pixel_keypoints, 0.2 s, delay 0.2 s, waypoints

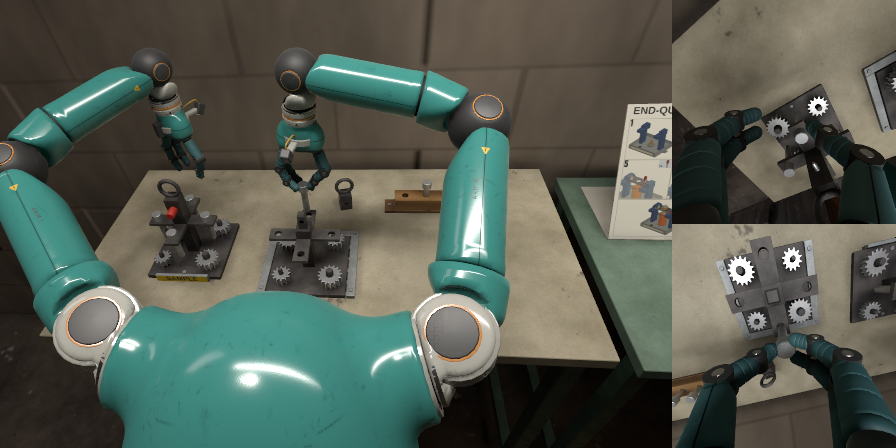R -65 -83 848, -1 70 72, -97 -18 16, 11, tips 0 -15 145, 12 13 146, -12 14 146. L -335 -131 967, 7 72 69, 77 40 -49, 48, tips 0 33 145, 12 -32 147, -12 -32 147. Base. Camera 1571, -7 -72 -70

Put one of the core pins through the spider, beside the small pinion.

R464362500471439501463436499t500521489i500484493m500482492 L337345501365423499345407502t500500500i500501500m500500500 B500500500
